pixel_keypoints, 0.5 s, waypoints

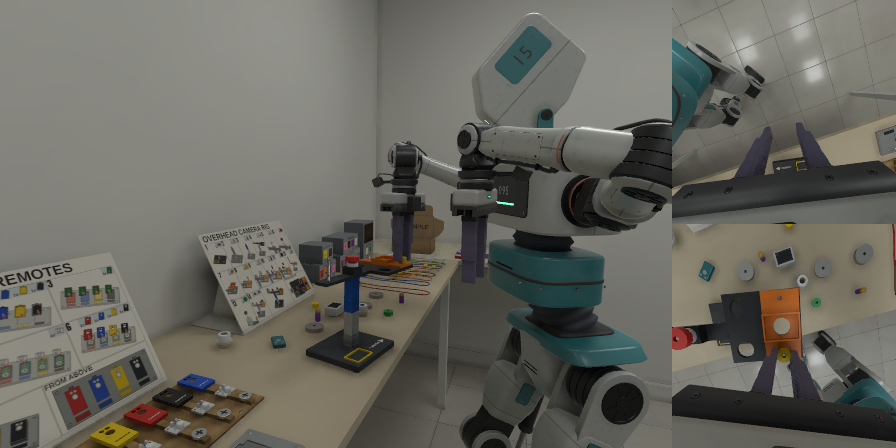R 175 84 1050, -2 100 9, 76 -5 65, 23. L 270 98 777, 1 99 12, -59 10 -80, 45. Base. Camera 429, 0 -99 -12

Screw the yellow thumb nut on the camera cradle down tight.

R566478501559548495571544506 L637482500 B500500500
